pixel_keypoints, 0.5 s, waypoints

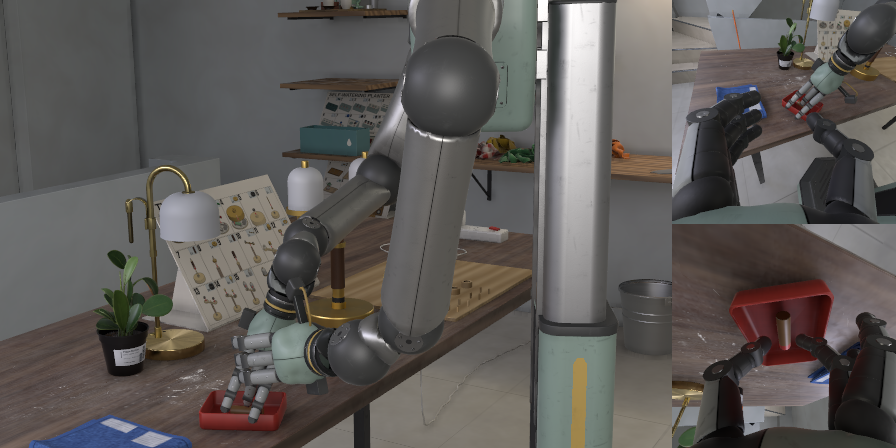R -137 277 1627, -32 92 22, -16 18 -97, 27, tips 0 -24 144, 23 84 142, 0 21 147, -23 84 142. L -92 175 1354, -52 11 85, 84 -14 53, 52, tips 0 36 145, 23 -34 147, 0 -34 147, -23 -34 147. Base. Camera 653, -2 -98 -21

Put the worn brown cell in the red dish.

R460579485442668496431691475t500482501i500519486m500519500r500518487 L476689500457681501408698499t500501500i500500500m500500500r500499500 B500500500
